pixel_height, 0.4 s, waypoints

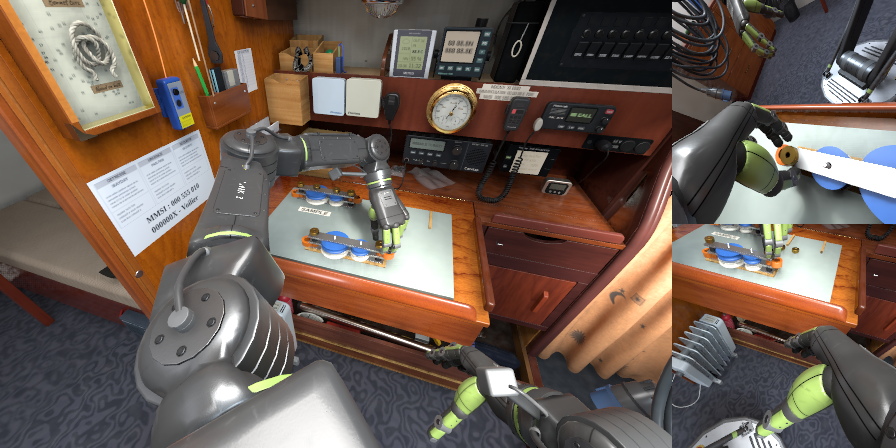R 155 464 165, -51 86 5, 29 12 95, 96, tips 15 -12 123, 21 106 124, 4 106 125, -13 107 122, -28 104 102. L 112 454 494, 1 100 0, -38 0 93, 34, tips 15 -22 124, 23 -71 125, 6 -72 125, -10 -41 66, -21 -39 59. Base. Head 59 38. Camera 527, 0 62 78, 100 0 0

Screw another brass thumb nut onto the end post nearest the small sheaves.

R434389063 L380241074500441500495t501493499i500502500m500502500r500500499l500500499 B500500500
